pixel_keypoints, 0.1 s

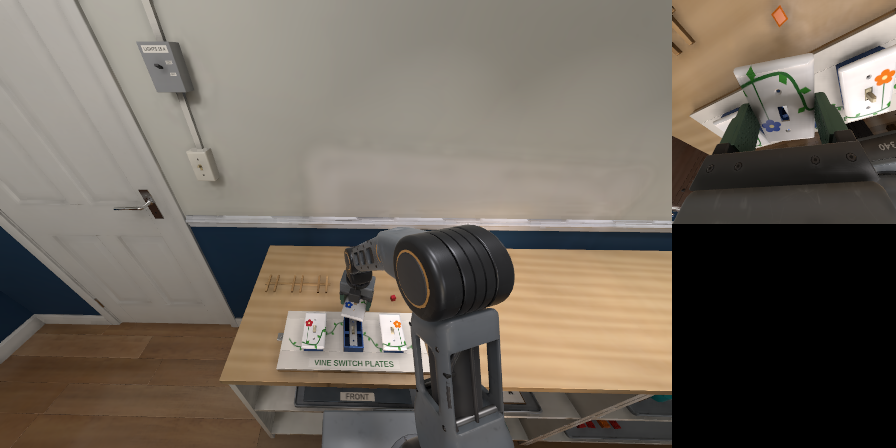R 63 241 706, 0 79 61, 96 18 -23, 69. Base. Camera 731, 0 -80 -60

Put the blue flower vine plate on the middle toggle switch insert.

R520591436504627432531631452 B500500500
